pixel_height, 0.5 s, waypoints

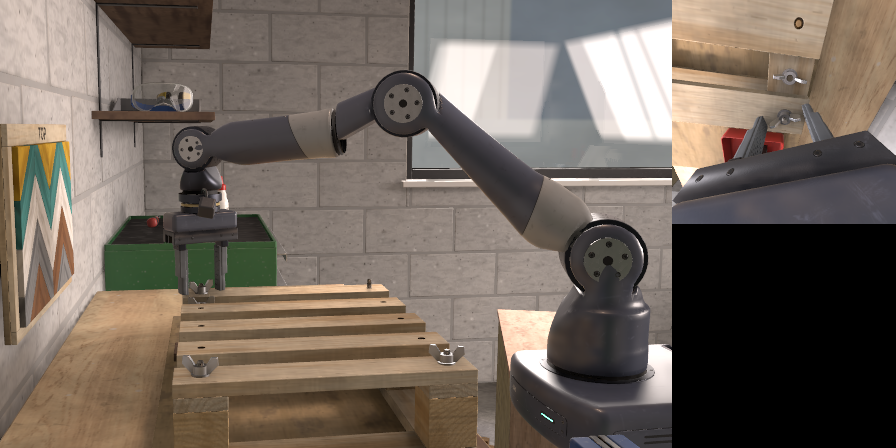R -218 257 1230, 0 100 1, -83 1 -56, 53. Base. Camera 403, 0 13 99, 100 -1 0

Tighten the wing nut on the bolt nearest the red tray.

R201284146500500501475 B500500500
